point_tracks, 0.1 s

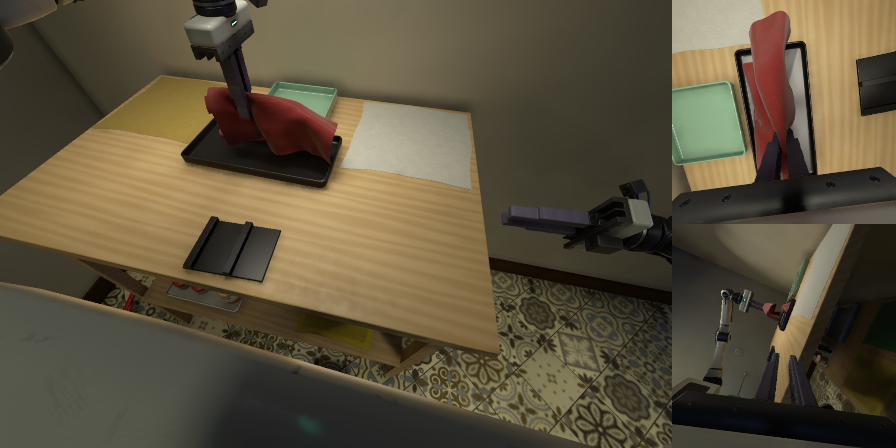R 336 -15 491, -96 -15 22, 14 41 90, 18. L -189 -243 546, 0 58 81, -23 79 -57, 10. Base. Head 14 54. Camera 424, 0 -58 -81
0: (585.8, 224.4, 0.465)
1: (516.7, 210.3, 0.474)
2: (507.1, 219.1, 0.508)
10: (226.0, 43.0, 0.449)
11: (242.6, 112.1, 0.537)
12: (248.6, 104.5, 0.555)
base: (0.000, 0.000, 0.000)
head: (0.251, 0.948)

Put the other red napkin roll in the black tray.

0: (585.9, 224.3, 0.465)
1: (516.7, 210.3, 0.474)
2: (507.2, 219.1, 0.508)
10: (216.6, 43.4, 0.460)
11: (234.7, 110.3, 0.550)
12: (239.9, 104.0, 0.565)
